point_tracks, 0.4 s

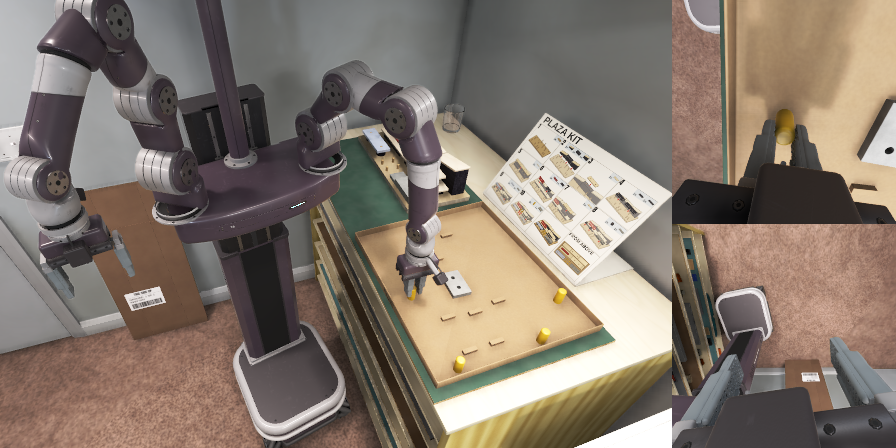R -438 100 757, 2 75 66, -88 33 -34, 94. L 207 175 1096, 2 75 66, 96 -20 19, 20. Base. Camera 919, -2 -75 -66
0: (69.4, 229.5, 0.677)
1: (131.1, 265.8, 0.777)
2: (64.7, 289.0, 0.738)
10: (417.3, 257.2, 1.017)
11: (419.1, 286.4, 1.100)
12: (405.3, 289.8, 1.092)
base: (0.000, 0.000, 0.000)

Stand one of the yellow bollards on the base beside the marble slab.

0: (69.6, 229.4, 0.678)
1: (131.1, 265.9, 0.777)
2: (64.8, 289.0, 0.738)
10: (417.3, 255.0, 1.014)
11: (415.8, 285.2, 1.095)
12: (408.7, 287.0, 1.092)
